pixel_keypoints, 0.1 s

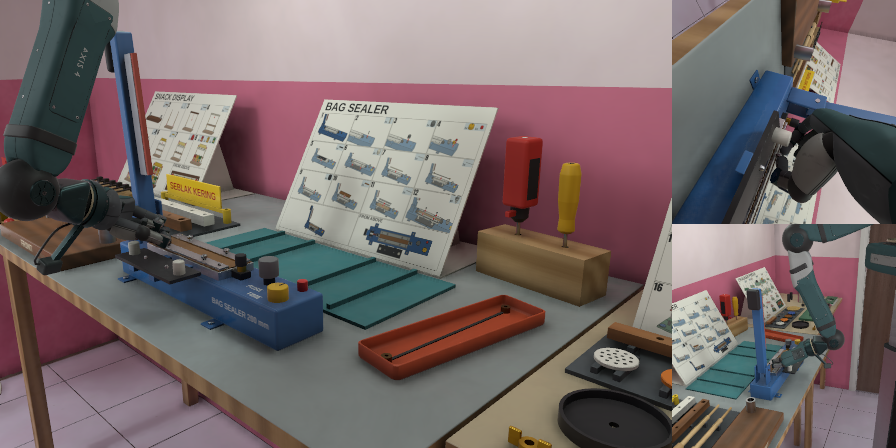R -252 25 904, 83 41 38, -29 -28 92, 0, tips 17 35 106, 19 55 108, 7 44 68. Base. Camera 1138, -1 -96 -26

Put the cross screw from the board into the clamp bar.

R262474500338526497338519502t500496500i499504500m500500500 B500500500
